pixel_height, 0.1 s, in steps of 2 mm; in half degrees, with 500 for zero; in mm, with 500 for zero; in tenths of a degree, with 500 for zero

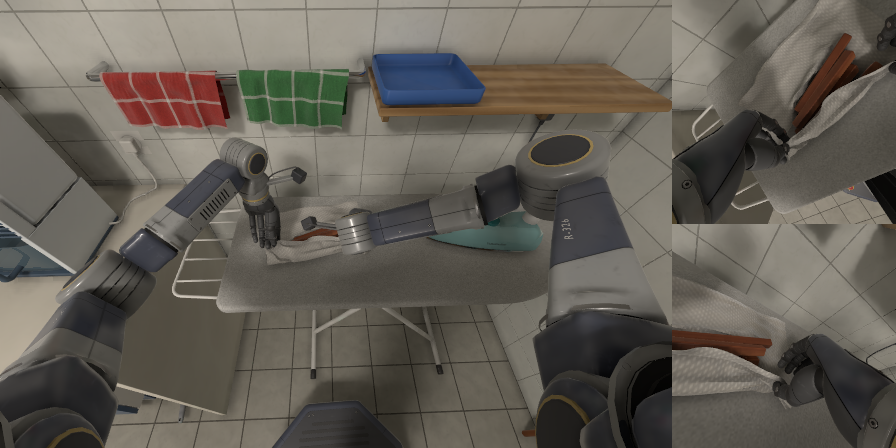R 51 578 432, 2 99 10, 21 -10 97, 21, tips 15 32 124, 21 69 125, 4 67 126, -13 69 122, -28 72 109. L -159 549 392, 4 79 -61, 5 -61 -79, 0, tips 16 -56 120, 21 -68 125, 5 -40 122, -13 -53 122, -28 -55 109. Base. Camera 1493, 0 77 64, 100 0 0

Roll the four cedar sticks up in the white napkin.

R354238456498497500493t500503500i500495500m500494500r500495500l500495500 Lt502485491i499512497m500501499r500500500l500500500 B500500500
